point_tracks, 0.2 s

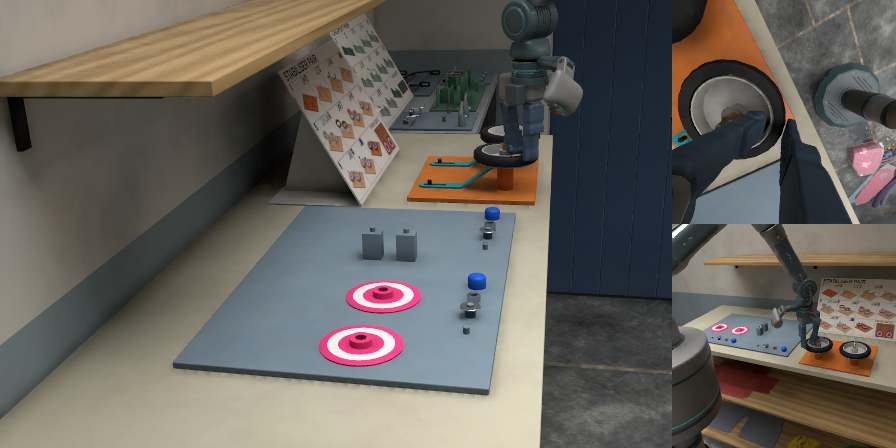R 364 -134 1608, 7 95 31, 53 23 -82, 24. Base. Camera 536, -5 -94 -34
0: (528.0, 88.9, 1.571)
1: (519.5, 150.3, 1.626)
2: (536.0, 154.1, 1.590)
base: (0.000, 0.000, 0.000)

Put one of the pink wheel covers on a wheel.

0: (528.2, 82.6, 1.564)
1: (518.6, 144.2, 1.621)
2: (537.4, 148.4, 1.581)
